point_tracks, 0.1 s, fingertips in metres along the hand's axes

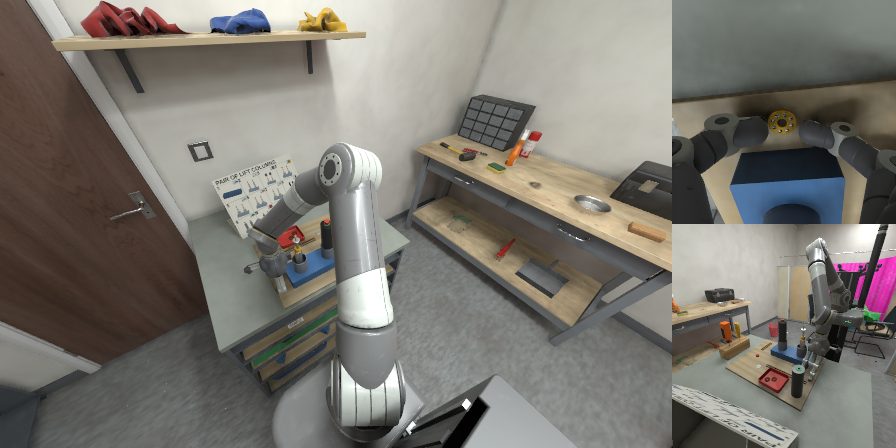R -225 235 903, 0 74 67, -41 -61 68, 25, tips 0 -26 158, 30 124 157, 0 23 160, -30 123 159. Camera 1657, 0 -74 -68
0: (273.4, 262.8, 0.822)
1: (280.4, 285.8, 0.887)
2: (277.7, 276.9, 0.918)
3 thumb: (0.000, -0.026, 0.158)
4 index: (0.030, 0.124, 0.157)
5 middle: (0.000, 0.023, 0.160)
6 ring: (-0.030, 0.123, 0.159)

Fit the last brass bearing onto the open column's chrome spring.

0: (273.7, 263.7, 0.825)
1: (280.6, 286.5, 0.891)
2: (277.9, 277.6, 0.921)
3 thumb: (0.000, -0.025, 0.158)
6 ring: (-0.030, 0.125, 0.156)
